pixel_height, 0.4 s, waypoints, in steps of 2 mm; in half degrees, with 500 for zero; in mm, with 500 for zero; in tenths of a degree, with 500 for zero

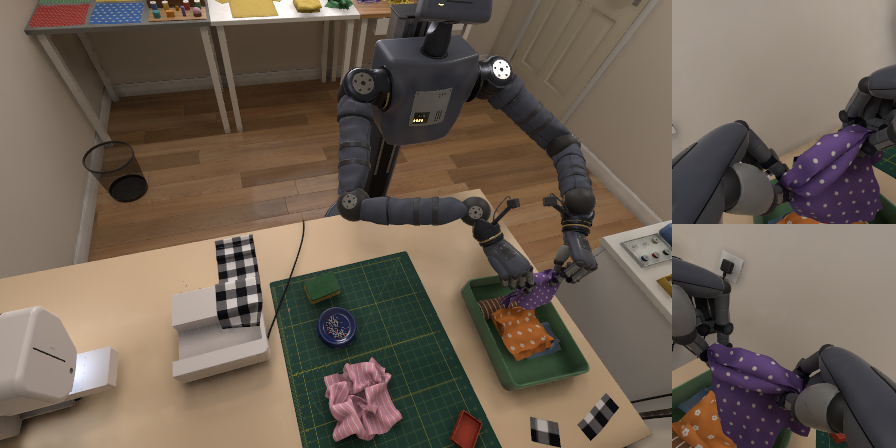R 518 735 366, 41 86 -29, 33 -44 -83, 0, tips 17 58 120, 15 72 125, 6 45 63, -10 43 56, -22 42 51. L 614 729 374, -35 82 -45, -10 45 89, 0, tips 7 -41 124, 17 -50 125, 6 -45 62, -10 -43 56, -22 -42 51. Base. Camera 1677, 6 81 58, 100 -8 0

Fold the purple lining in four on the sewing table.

R505267473510500502500t500509496i502484496m500500500r500500500l500500500 L540265476508502506500t509478492i503522490m500500500r500500500l501501501 B500500500
